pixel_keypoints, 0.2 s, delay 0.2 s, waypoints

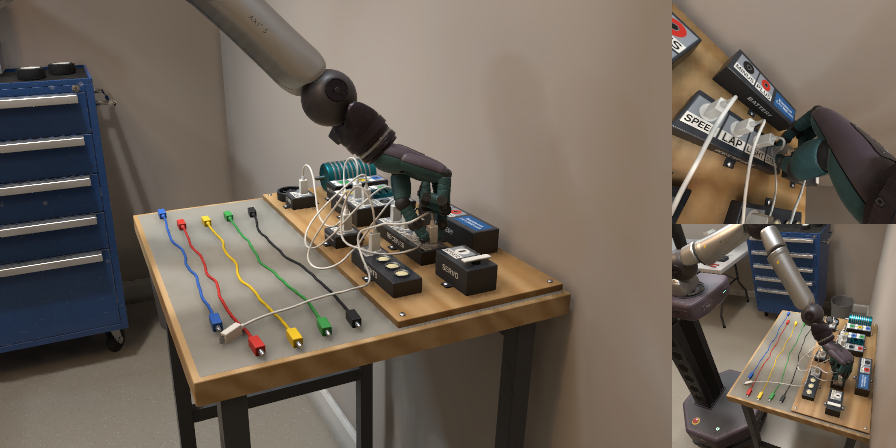R 133 12 900, 17 98 4, 97 -18 18, 0, tips 12 39 123, 18 61 126, 6 45 63, -10 43 56, -22 42 51. Base. Camera 1190, -2 -94 -34

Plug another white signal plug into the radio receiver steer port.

R578390501584515500597513500t505519493i502475490m500500500r500500499l500500500 B500500500
